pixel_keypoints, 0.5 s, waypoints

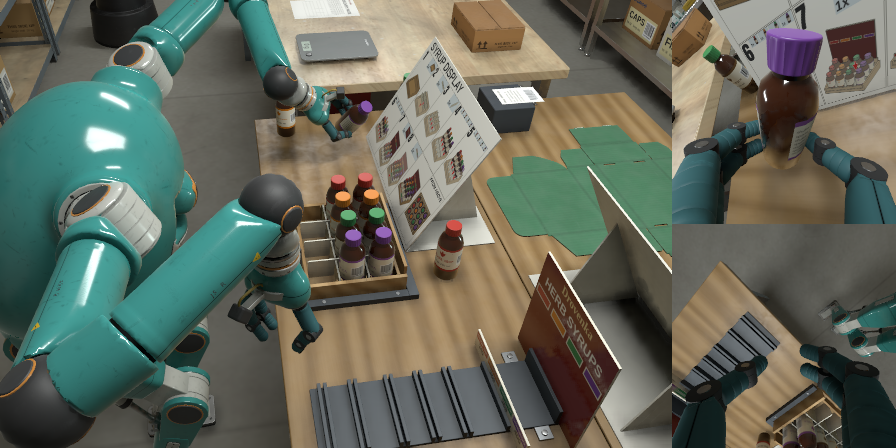R -75 153 820, -1 74 67, -85 -36 38, 35, tips 0 -27 146, 12 25 147, -12 25 146. L 26 -244 1427, 61 22 76, 2 95 -30, 40, tips 0 29 144, 12 -29 146, -12 -29 146. Base. Camera 856, 1 -74 -67

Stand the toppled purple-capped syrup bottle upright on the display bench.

R441575500461675501431652499t500500500i500500500m500499500 L473341490511371489504349490t500467486i500527491m500527491 B500500500
